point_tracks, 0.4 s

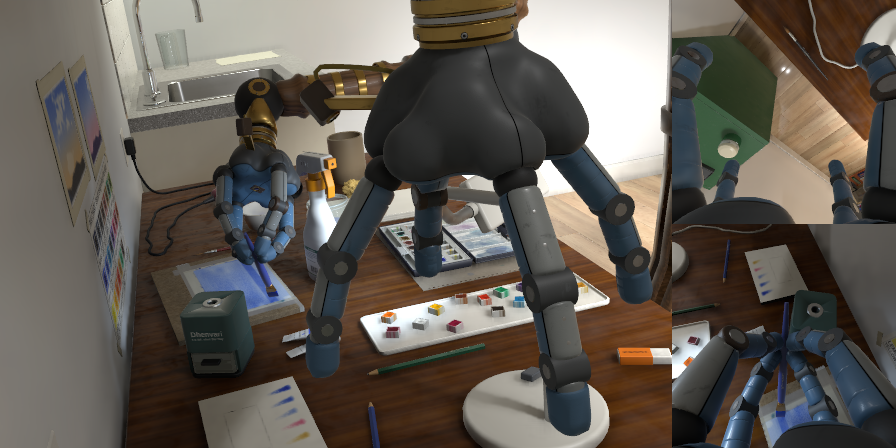R -118 39 1094, 3 85 -53, -64 42 64, 8, tips 0 -14 177, 14 2 177, 2 14 177, -14 -2 176. L 98 61 498, 13 93 34, -22 -31 93, 195, tips 0 110 179, 110 0 179, 0 -110 179, -110 0 179. Base. Camera 526, -12 -93 -34
0: (255.8, 182.0, 1.158)
1: (259.2, 245.7, 1.085)
2: (248.1, 253.4, 1.103)
3: (0.000, -0.014, 0.177)
4: (0.014, 0.002, 0.177)
5: (0.002, 0.014, 0.177)
6: (-0.014, -0.002, 0.176)
10: (471.3, 138.6, 0.457)
11: (428.0, 257.6, 0.598)
12: (565.4, 399.8, 0.399)
13: (0.000, 0.110, 0.179)
14: (0.110, 0.000, 0.179)
15: (0.000, -0.110, 0.179)
16: (-0.110, 0.000, 0.179)
base: (0.000, 0.000, 0.000)

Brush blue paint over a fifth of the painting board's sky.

0: (241.2, 167.3, 1.216)
1: (242.0, 227.6, 1.145)
2: (234.7, 233.1, 1.158)
3: (0.005, 0.004, 0.165)
4: (-0.011, -0.013, 0.158)
5: (-0.014, -0.011, 0.160)
6: (0.007, 0.014, 0.163)
10: (471.5, 138.4, 0.457)
11: (428.2, 257.7, 0.598)
12: (565.7, 399.6, 0.398)
